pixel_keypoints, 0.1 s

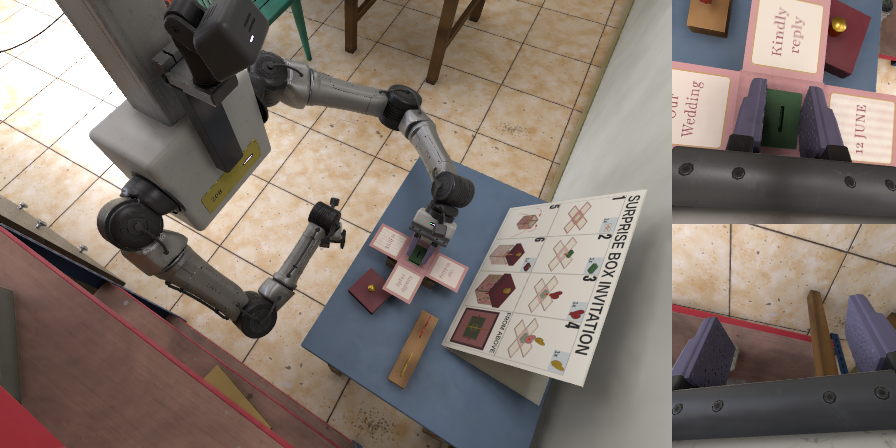R -31 55 1191, 1 43 90, 100 8 -5, 94. L 203 73 885, -38 87 30, -85 -46 26, 29. Base. Camera 1687, -4 -45 -89

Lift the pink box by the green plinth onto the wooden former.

R488500500 L604479504577541499585547508
